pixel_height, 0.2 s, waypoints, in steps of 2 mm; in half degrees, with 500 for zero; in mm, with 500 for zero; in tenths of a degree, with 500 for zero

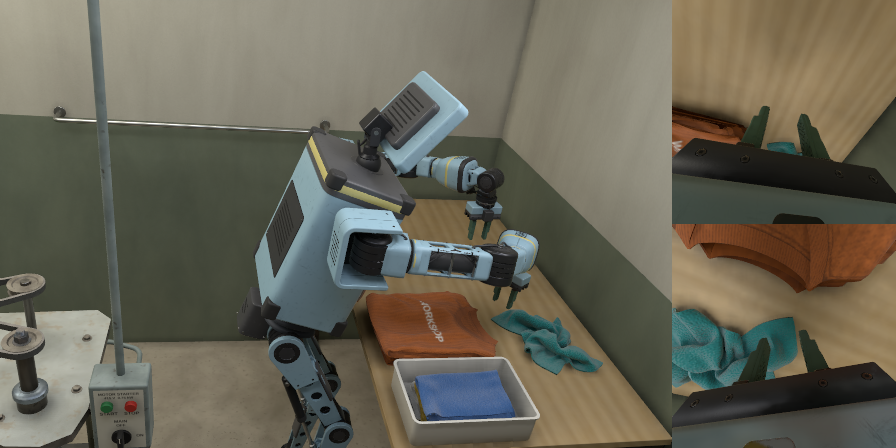R 651 1095 1625, -1 100 0, -66 -1 75, 41. L 593 993 1855, 0 100 -1, 97 0 23, 41. Base. Camera 1981, 5 47 88, 99 -11 0

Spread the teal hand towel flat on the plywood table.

R504302438500498500500 L476234493501507499500 B500500500
